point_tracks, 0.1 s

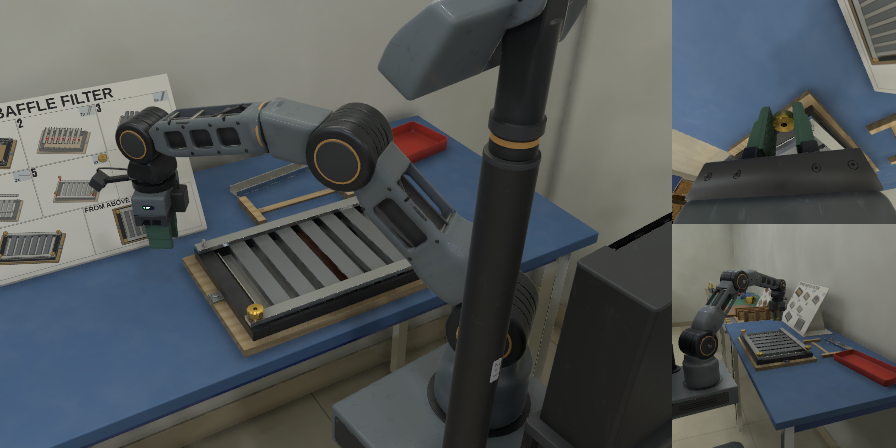R -290 20 1204, 0 83 56, 4 -56 83, 23. Base. Camera 766, 1 -83 -56
0: (152.2, 172.6, 1.138)
1: (159.3, 242.2, 1.186)
2: (165.5, 227.6, 1.222)
base: (0.000, 0.000, 0.000)

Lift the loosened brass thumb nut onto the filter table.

0: (149.7, 185.7, 1.147)
1: (156.9, 250.1, 1.205)
2: (163.0, 243.5, 1.221)
